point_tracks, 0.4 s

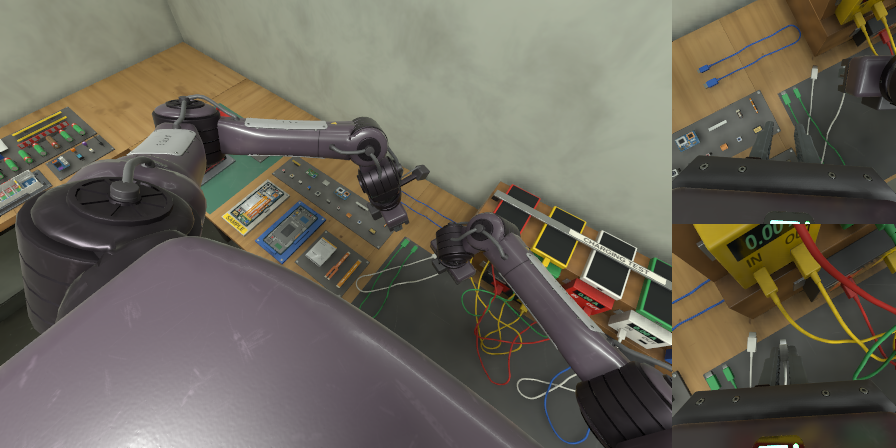R 304 116 757, 31 36 88, 42 78 -47, 11. L 149 -7 720, 32 40 86, 31 81 -49, 28. Base. Camera 1586, 0 -52 -86
0: (451.4, 254.7, 0.651)
1: (445.7, 261.7, 0.764)
2: (452.7, 271.5, 0.750)
10: (385.5, 197.6, 0.617)
11: (397.6, 227.9, 0.708)
12: (389.8, 212.5, 0.732)
base: (0.000, 0.000, 0.000)

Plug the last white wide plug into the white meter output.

0: (467.5, 280.4, 0.593)
1: (456.7, 283.2, 0.707)
2: (463.2, 289.5, 0.698)
10: (425.9, 215.5, 0.643)
11: (432.5, 242.6, 0.734)
12: (424.1, 227.1, 0.758)
